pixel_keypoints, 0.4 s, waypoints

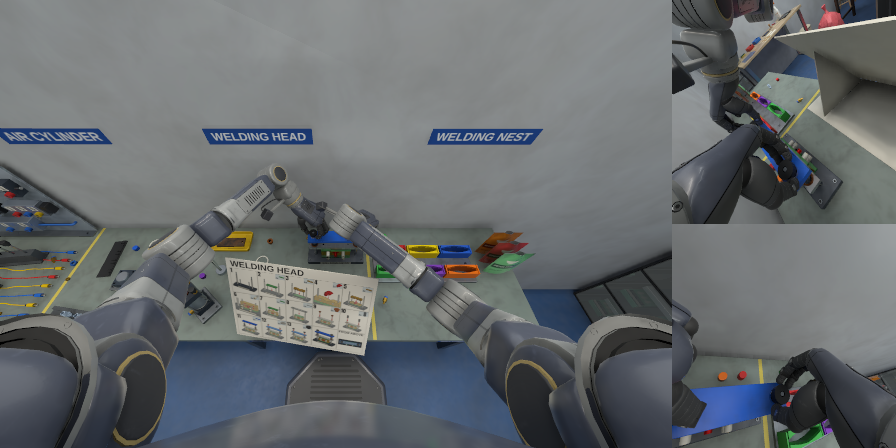R 78 30 776, 0 58 82, 56 -67 48, 28, tips 13 26 125, 24 68 125, 6 69 125, -10 40 59, -22 40 54. L -79 31 776, 0 58 82, -94 -28 20, 25, tips 18 -26 124, 24 -65 125, 6 -67 125, -10 -41 58, -22 -41 52. Base. Head 0 54. Camera 821, 0 -58 -82

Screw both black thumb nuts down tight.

R525479501519518503524506498t501503499i500500500m500498500r500500500l500500500 L473480500471510497481514502t499498499i500500500m500500500r500499500l500500500 B500500500
